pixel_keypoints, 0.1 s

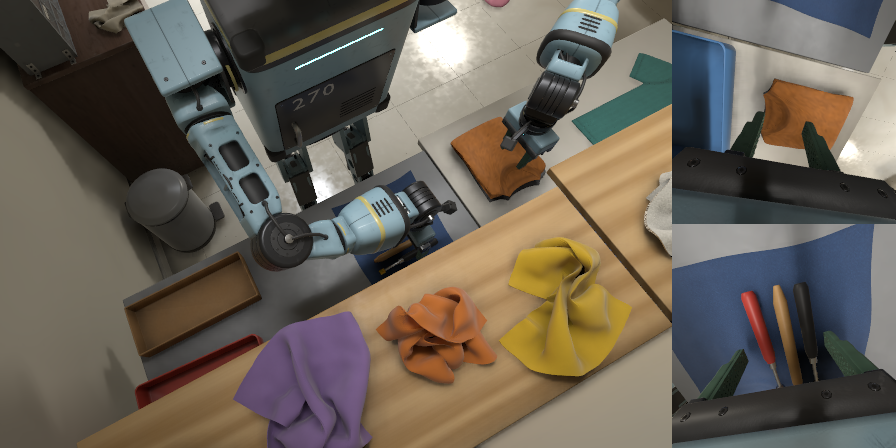R 185 34 1056, 6 37 93, 48 80 -35, 100. L 414 -163 963, 6 37 93, -46 -81 35, 50. Base. Camera 1045, -6 -37 -93

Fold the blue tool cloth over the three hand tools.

R578494498560493498585550498 L696349500 B500500500
